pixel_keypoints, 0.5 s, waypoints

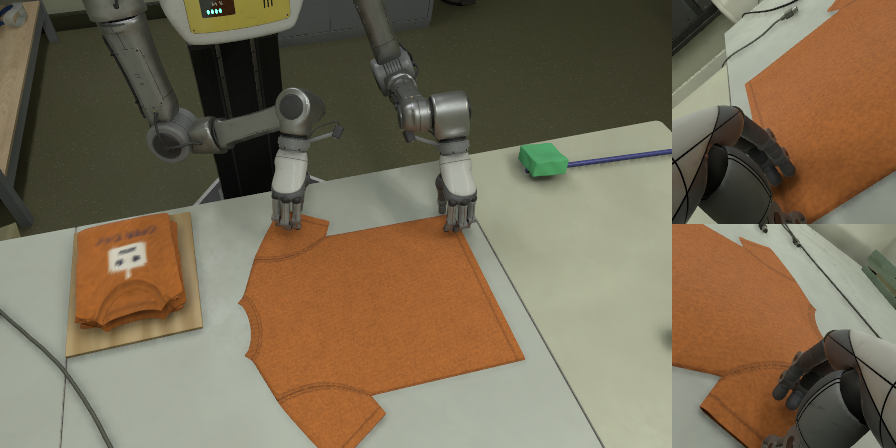R -85 -19 1145, -1 65 76, -20 74 -64, 34, tips 15 26 134, 25 76 135, 6 75 135, -11 76 131. L 242 -14 1154, 0 66 76, -23 -73 64, 34, tips 14 -26 134, 25 -76 135, 6 -76 135, -11 -76 131. Base. Camera 905, 0 -64 -77

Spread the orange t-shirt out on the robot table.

R459435513464478514458508511t500500500i500500500m500500500r500500500 L616435506603478507613508504t500500500i500500500m500500500r500500500 B500500500
